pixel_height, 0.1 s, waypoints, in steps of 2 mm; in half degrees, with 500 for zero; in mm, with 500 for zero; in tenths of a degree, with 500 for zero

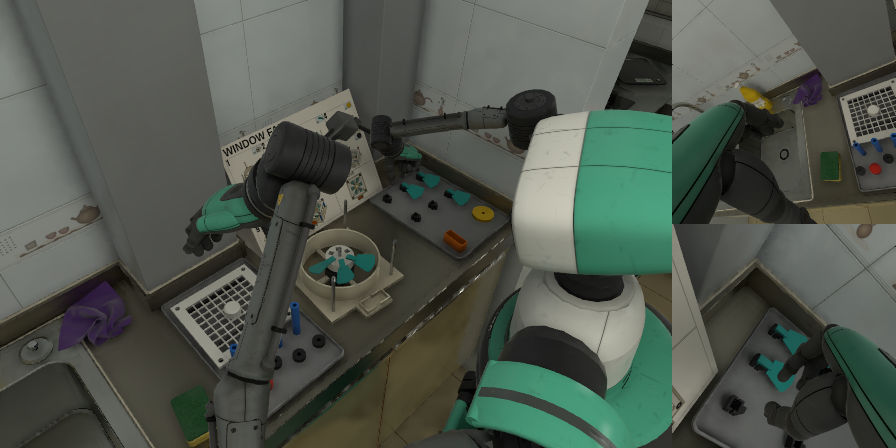R 171 853 1092, 1 100 -1, 69 0 73, 13, tips 15 27 124, 15 66 126, 7 43 74, -10 40 66, -21 39 59. L -108 472 446, 0 100 0, 87 0 -49, 96, tips 15 12 123, 21 -106 124, 4 -106 125, -13 -107 122, -28 -104 102. Base. Camera 1719, 0 69 73, 100 -1 0

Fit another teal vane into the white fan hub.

R407175424500505501499t500499500i500500500m500500500r500500500l500500500 L249252624500500500500 B500500500
